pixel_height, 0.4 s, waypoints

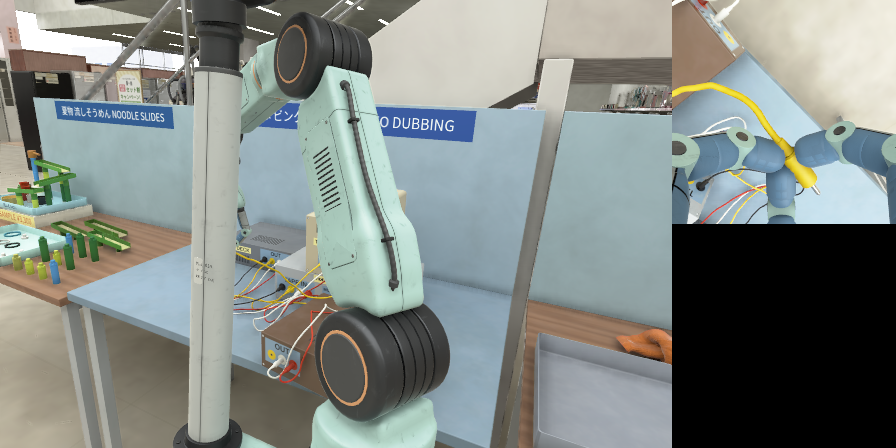R -232 313 820, -1 100 0, -99 -1 15, 6, tips 0 -8 131, 13 8 132, -8 3 131. Base. Camera 622, 1 29 96, 100 -4 0

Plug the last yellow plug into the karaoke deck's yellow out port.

R256261281499565499494t500507495i488493492m509497494 B500500500
